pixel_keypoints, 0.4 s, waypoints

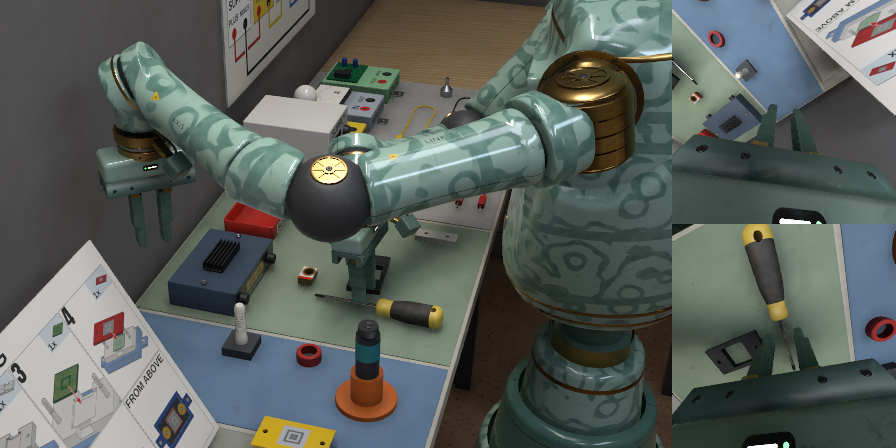R 41 96 1485, 6 86 50, -38 48 -79, 28. L -234 11 1265, -1 85 53, -92 21 -35, 20. Base. Camera 900, 1 -85 -52

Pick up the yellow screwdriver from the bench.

R523514509533602509522627509 L309387500 B500500500
